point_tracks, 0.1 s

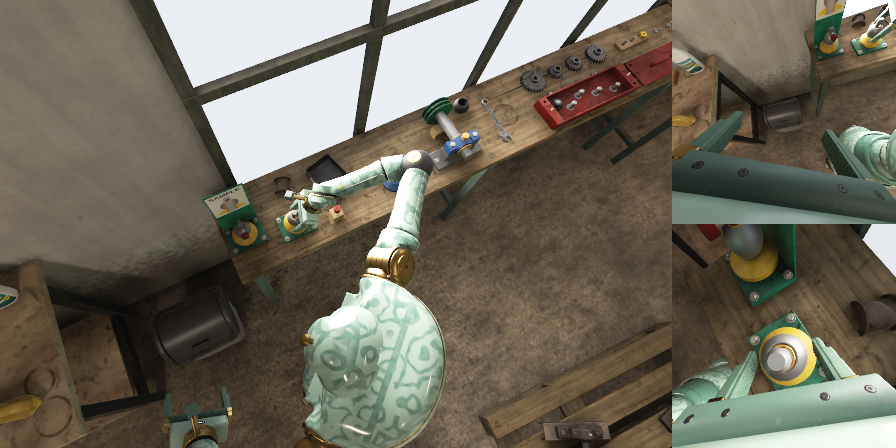R -143 -19 1369, -52 35 78, -13 -93 33, 76. L -322 399 903, -37 -30 88, 92 3 40, 110. Base. Camera 1355, 4 -33 -94
0: (310.2, 204.3, 1.275)
1: (295.5, 230.4, 1.353)
2: (292.9, 204.9, 1.384)
10: (198.9, 436.4, 0.797)
11: (224.4, 392.1, 0.929)
12: (164.6, 400.1, 0.877)
base: (0.000, 0.000, 0.000)

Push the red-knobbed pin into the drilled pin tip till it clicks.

0: (310.4, 203.5, 1.270)
1: (295.6, 229.8, 1.348)
2: (293.0, 204.2, 1.380)
10: (199.2, 436.4, 0.797)
11: (224.6, 392.1, 0.929)
12: (164.8, 400.1, 0.877)
